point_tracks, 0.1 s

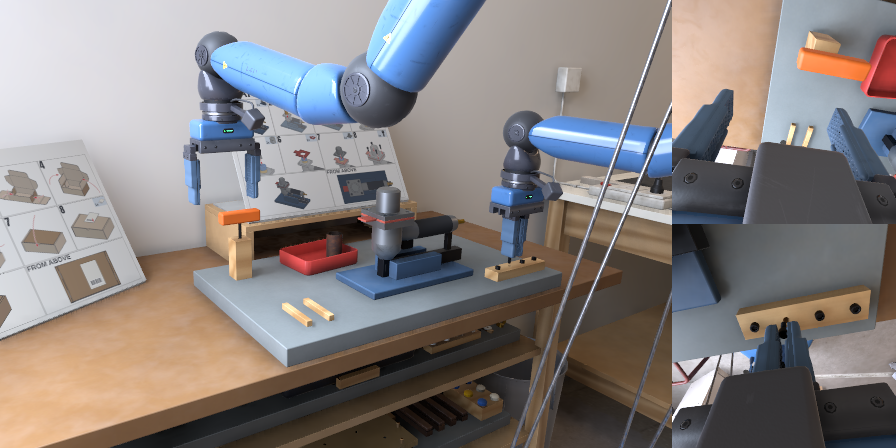R 336 48 1115, -2 96 27, 84 -13 53, 8. L -189 -52 990, -2 96 27, 83 -13 54, 94. Base. Camera 419, 2 -96 -27
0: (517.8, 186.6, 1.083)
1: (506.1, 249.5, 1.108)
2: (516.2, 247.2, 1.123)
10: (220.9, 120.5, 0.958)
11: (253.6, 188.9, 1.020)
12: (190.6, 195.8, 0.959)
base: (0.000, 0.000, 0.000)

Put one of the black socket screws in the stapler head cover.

0: (509.8, 175.2, 1.062)
1: (499.4, 239.2, 1.089)
2: (507.3, 237.8, 1.099)
10: (220.9, 120.6, 0.957)
11: (253.6, 189.0, 1.020)
12: (190.6, 195.9, 0.959)
